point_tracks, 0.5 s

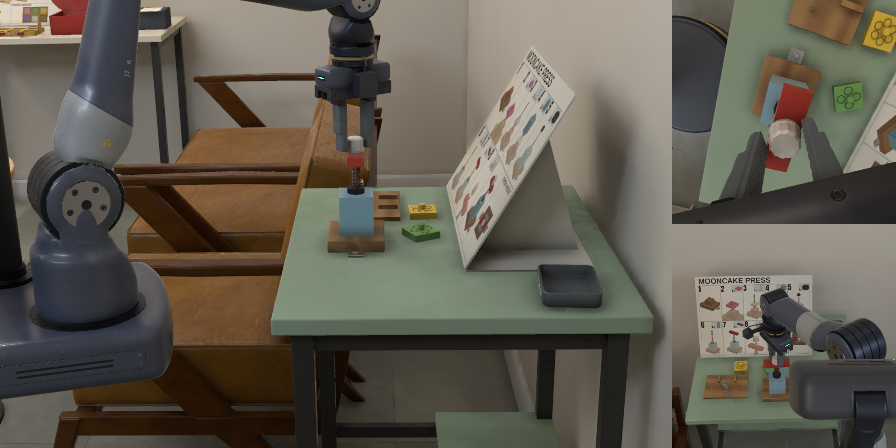R 28 -129 1592, 2 94 33, 85 -19 49, 35. Camera 566, -2 -94 -33
0: (351.7, 63.7, 1.552)
1: (338.3, 142.9, 1.578)
2: (367.7, 137.6, 1.605)

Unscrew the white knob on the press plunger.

0: (351.6, 63.7, 1.552)
1: (338.0, 138.4, 1.604)
2: (368.4, 142.1, 1.578)
